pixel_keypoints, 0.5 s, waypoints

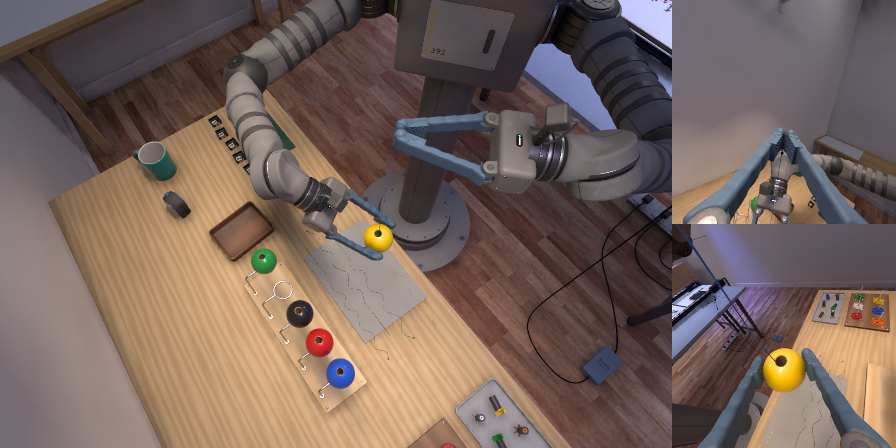R 89 30 869, 79 47 39, -39 88 -27, 55. L 88 -115 559, -98 -17 7, 18 -89 41, 0. Camera 1086, -4 -43 -90

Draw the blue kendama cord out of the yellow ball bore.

R498485522546509527538546524 L665333410564311415563331413
